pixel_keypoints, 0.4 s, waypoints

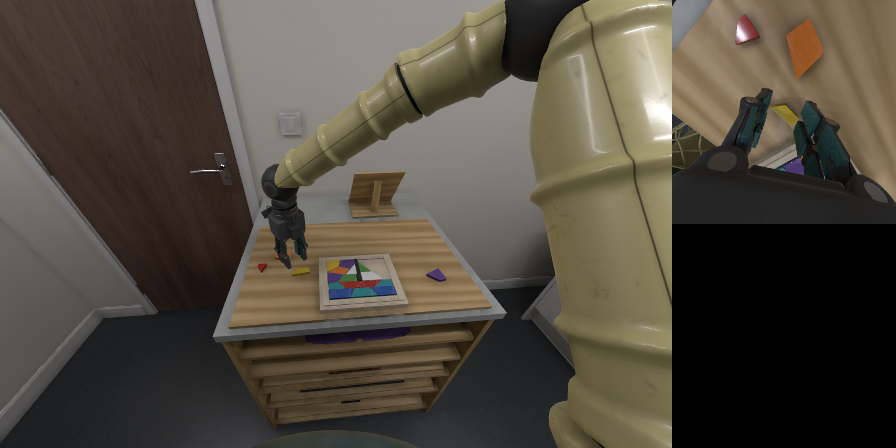R -127 92 656, 1 82 58, 76 -38 53, 41. Base. Camera 531, 0 -82 -58

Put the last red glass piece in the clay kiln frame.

R417497515416554516435539514 B500500500
